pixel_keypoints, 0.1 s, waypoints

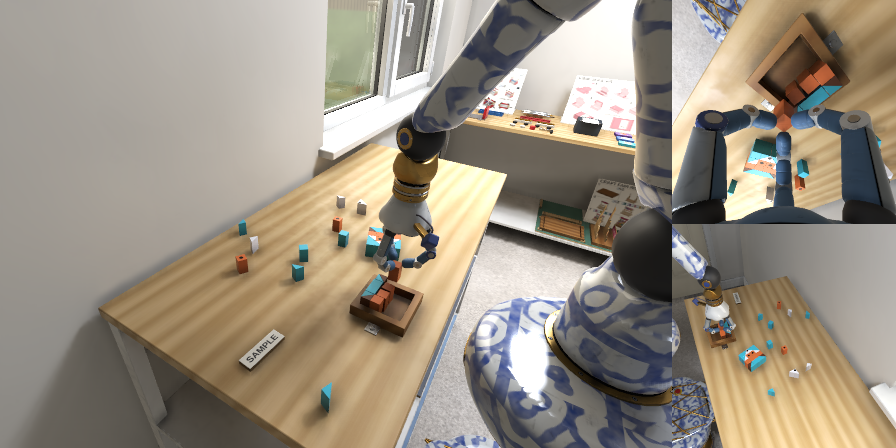R 115 77 668, -6 85 53, -96 -19 19, 19, tips 0 -18 132, 15 9 133, -15 8 133. Base. Camera 489, 5 -85 -52

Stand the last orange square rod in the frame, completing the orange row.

R569483505564564508552560504t500501499i497499498m503499498 B500500500
